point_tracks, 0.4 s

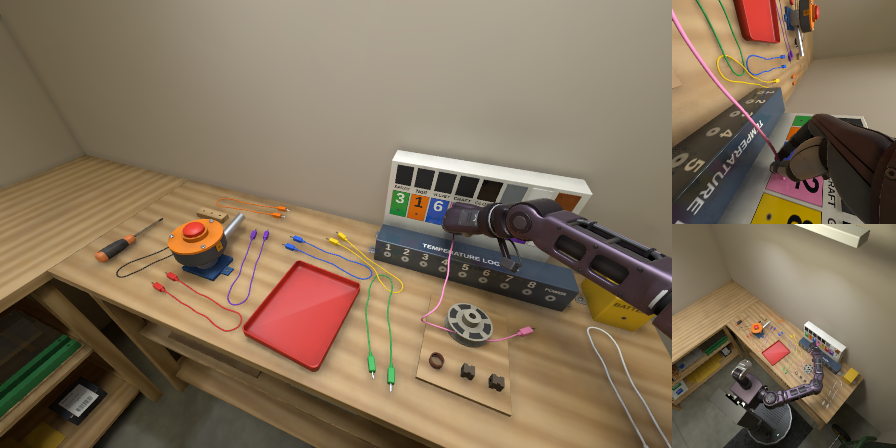R 274 16 648, 25 20 95, -92 -25 30, 0, tips 14 32 105, 14 45 106, 5 38 53, -9 35 48, -18 34 44. Base. Head 11 40. Camera 554, 0 -77 -63
0: (462.3, 218.7, 0.534)
1: (457.6, 230.8, 0.645)
2: (448.6, 228.6, 0.651)
3: (0.014, 0.032, 0.105)
4: (0.014, 0.045, 0.106)
5: (0.005, 0.038, 0.053)
6: (-0.009, 0.035, 0.048)
7: (-0.018, 0.034, 0.044)
base: (0.000, 0.000, 0.000)
head: (0.201, 0.691)

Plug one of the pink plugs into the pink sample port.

0: (463.7, 216.5, 0.542)
1: (459.3, 228.3, 0.652)
2: (450.4, 226.1, 0.658)
3: (0.015, 0.053, 0.096)
4: (0.018, 0.025, 0.097)
5: (0.005, 0.038, 0.052)
6: (-0.009, 0.036, 0.047)
7: (-0.018, 0.035, 0.043)
